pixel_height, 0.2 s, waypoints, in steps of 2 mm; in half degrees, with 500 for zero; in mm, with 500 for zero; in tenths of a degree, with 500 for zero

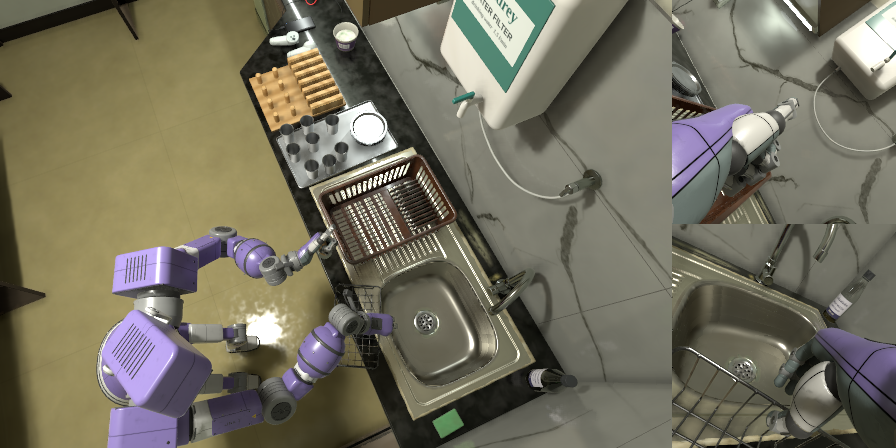R 113 1350 161, 6 100 3, 100 -5 -8, 27, tips 15 26 124, 24 68 125, 6 68 125, -10 41 66. L -3 1153 352, 97 -5 -23, -23 5 -97, 0, tips 65 -95 80, 22 -40 60, 5 -39 60, -12 -37 51. Base. Camera 2293, -2 94 35, 100 2 0

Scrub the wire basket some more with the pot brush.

R379324464500500501491t501511497i499495499m500495498r500500498 L343249570t499499500i500497497m500496496r500498498 B500500500
